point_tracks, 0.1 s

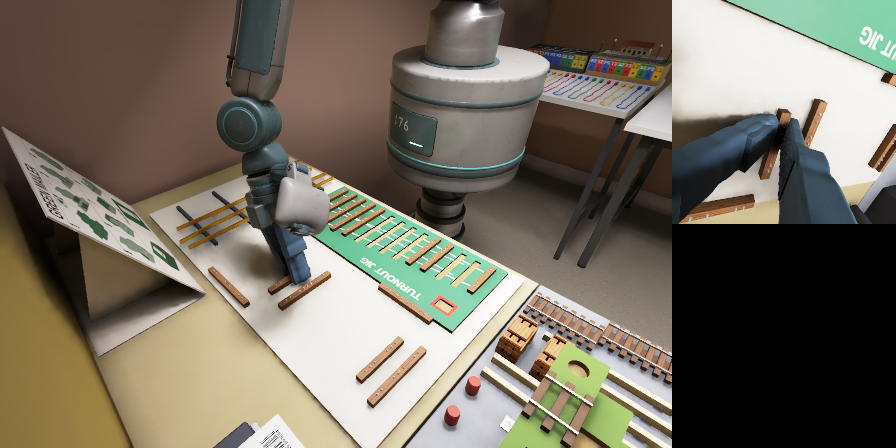R -61 82 602, 25 92 29, 62 8 -78, 8. Base. Camera 1126, -2 -80 -60
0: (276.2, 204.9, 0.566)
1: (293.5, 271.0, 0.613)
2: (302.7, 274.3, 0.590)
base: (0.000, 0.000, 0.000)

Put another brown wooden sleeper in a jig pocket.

0: (276.5, 205.7, 0.568)
1: (294.2, 271.9, 0.613)
2: (302.5, 274.7, 0.593)
